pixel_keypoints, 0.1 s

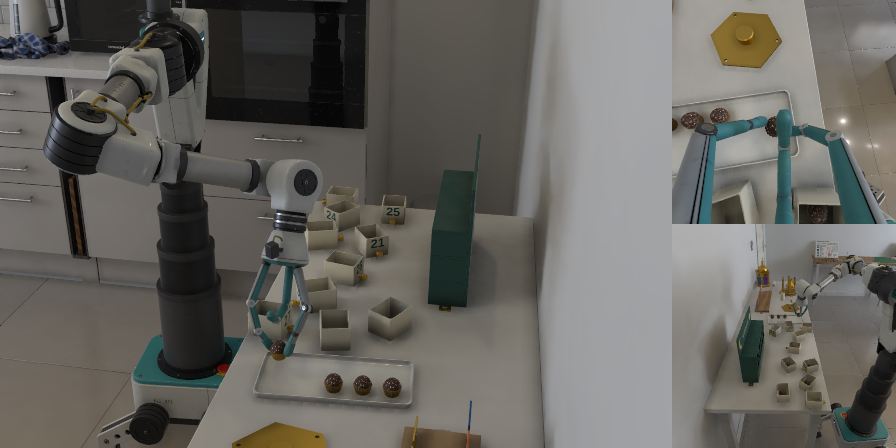R -109 213 1495, -13 99 1, -71 -10 70, 41, tips 0 -35 200, 3 2 198, 37 -21 137. Base. Camera 879, 0 -91 -42

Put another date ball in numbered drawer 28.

R463538538456638541440627541t500507499i498491497m500500500 B500500500
